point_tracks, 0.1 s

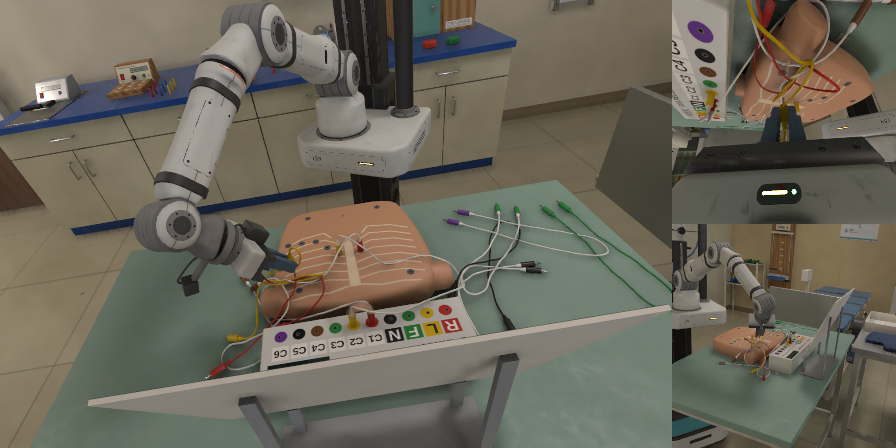R -89 70 665, 63 30 72, -58 -44 69, 11. Base. Camera 1374, -14 -78 -62
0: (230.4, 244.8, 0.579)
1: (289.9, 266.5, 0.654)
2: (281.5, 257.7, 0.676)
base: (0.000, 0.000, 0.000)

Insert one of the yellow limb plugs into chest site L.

0: (237.2, 259.7, 0.601)
1: (292.4, 277.8, 0.680)
2: (287.1, 271.9, 0.694)
